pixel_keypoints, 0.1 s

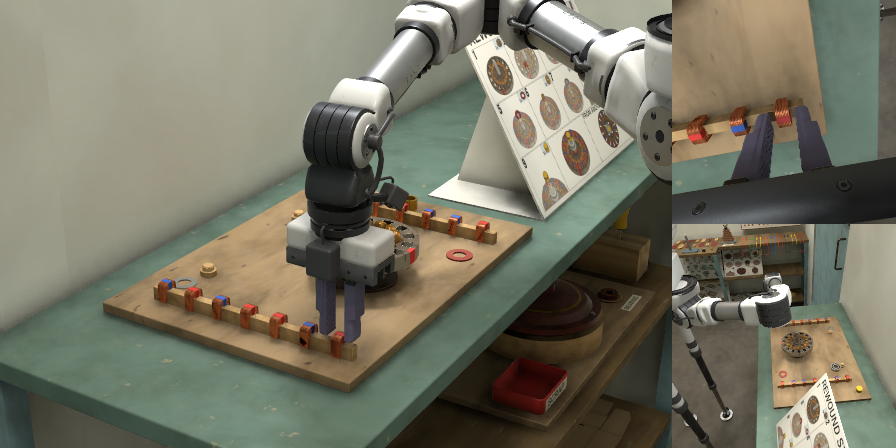R 5 113 1249, 0 92 40, 85 21 -49, 22. Base. Camera 656, 0 -92 -40

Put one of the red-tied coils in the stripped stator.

R503507501
